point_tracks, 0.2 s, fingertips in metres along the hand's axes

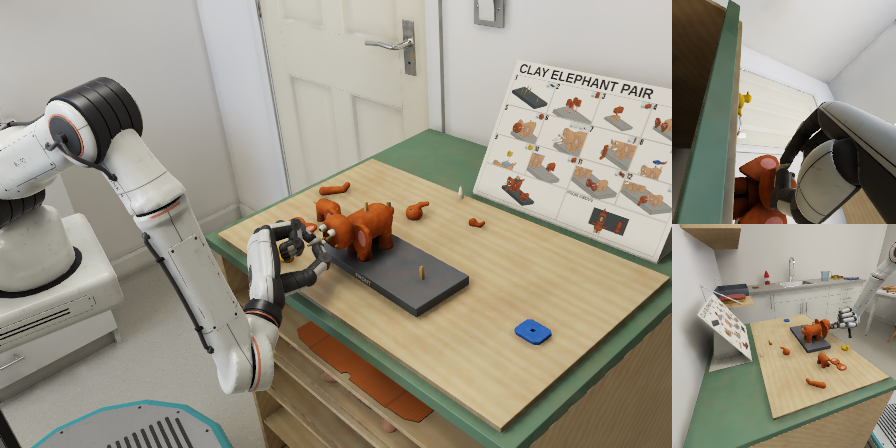R -31 26 1180, 76 -40 51, -61 -71 34, 0, tips 24 52 154, 26 78 156, 9 64 89, -15 61 79, -31 59 72. Base. Camera 730, -11 -85 -52
0: (264.5, 265.9, 1.119)
1: (321.4, 241.0, 1.176)
2: (314.8, 233.1, 1.183)
3 thumb: (0.024, 0.052, 0.154)
4 index: (0.026, 0.078, 0.156)
5 middle: (0.009, 0.064, 0.089)
6 ring: (-0.015, 0.061, 0.079)
7 little: (-0.031, 0.059, 0.072)
base: (0.000, 0.000, 0.000)

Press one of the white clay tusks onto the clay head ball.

0: (266.7, 264.3, 1.121)
1: (323.4, 239.9, 1.179)
2: (316.8, 232.0, 1.186)
3 thumb: (0.025, 0.060, 0.150)
4 index: (0.027, 0.071, 0.153)
6 ring: (-0.015, 0.062, 0.079)
7 little: (-0.031, 0.059, 0.073)
